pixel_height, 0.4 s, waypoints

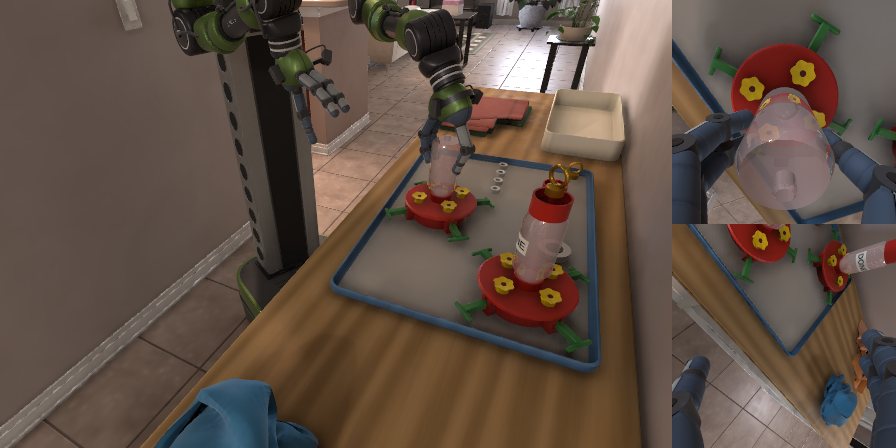R -37 281 739, 45 76 -47, 40 -64 -66, 126, tips 0 -75 146, 12 74 147, -12 74 147. L 202 373 743, 0 100 1, 51 1 -86, 52, tips 0 36 145, 12 -34 147, -12 -32 147. Base. Camera 510, -3 57 82, 100 5 0

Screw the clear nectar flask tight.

R323122228i500500500m500500500 L443158139499415500508t500504500i500496500m500496500 B500500500
